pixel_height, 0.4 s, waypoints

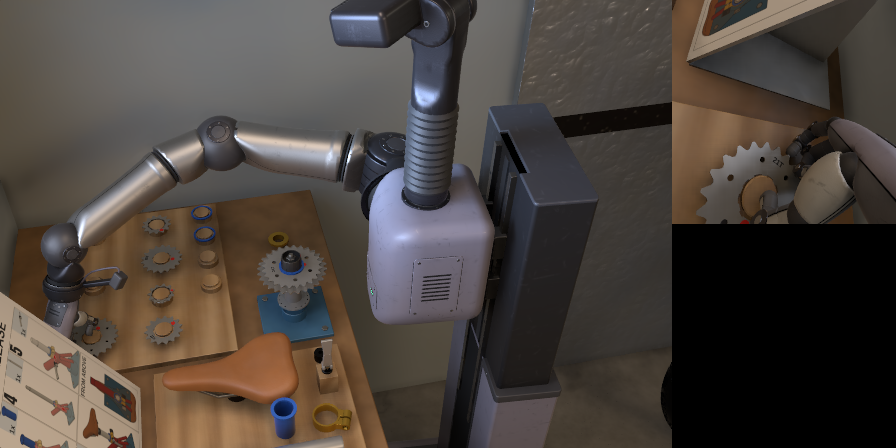R -432 1021 863, 14 95 27, -44 31 -85, 26, tips 13 13 91, 13 66 91, 6 37 62, -8 34 56. Base. Camera 1044, 0 65 76, 100 1 0

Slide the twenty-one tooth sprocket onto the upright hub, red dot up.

R085343022497500502499t500500499i500499500m500500500r500500500 B500500500
